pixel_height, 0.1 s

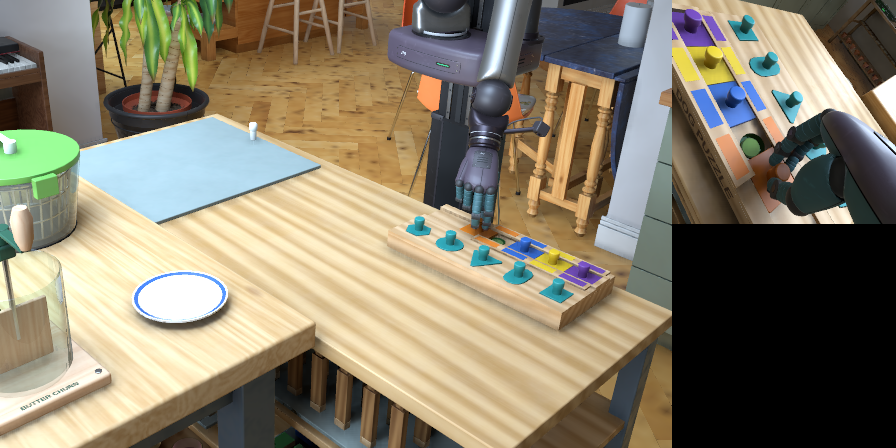R 310 692 1382, 0 100 0, -24 0 -97, 11, tips 15 33 124, 25 58 125, 5 61 125, -10 43 56, -22 42 51. Base. Camera 751, 2 46 89, 100 -4 0

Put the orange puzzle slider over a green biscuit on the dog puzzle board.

R491224060500500500489t502511497i499495498m500495498r500500500l501499500 B500500500
